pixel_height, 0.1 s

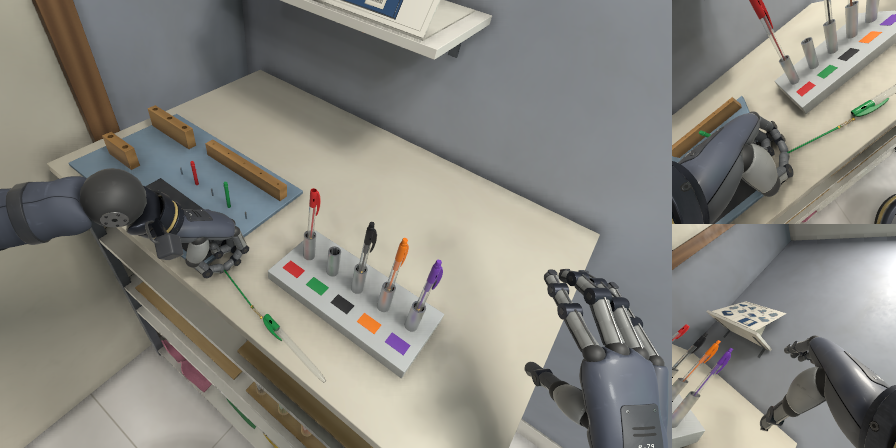R 257 372 216, -7 42 90, -3 -91 42, 96, tips 15 -12 123, 21 106 124, 4 106 125, -13 107 122, -28 104 102. L -143 555 405, 9 99 -11, -75 0 -66, 0, tips 18 -39 106, 20 -51 108, 6 -43 67, -10 -40 60, -21 -40 54. Base. Camera 553, 6 72 69, 100 -8 0

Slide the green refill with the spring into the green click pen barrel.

R546327181t500500500i500500500m500500500r500500500l500500500 L224268000500500500500t501496498i500503498m500499498r500498499l500499499 B500500500
